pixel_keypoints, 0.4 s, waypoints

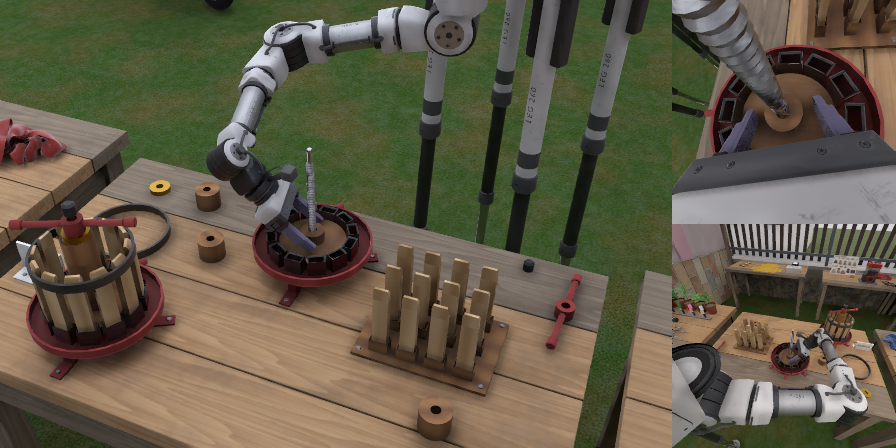R -48 15 1484, 70 62 35, -15 61 -78, 77. Base. Camera 1016, -1 -78 -62

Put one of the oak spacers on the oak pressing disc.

R405415497454453495443496495 B500500500
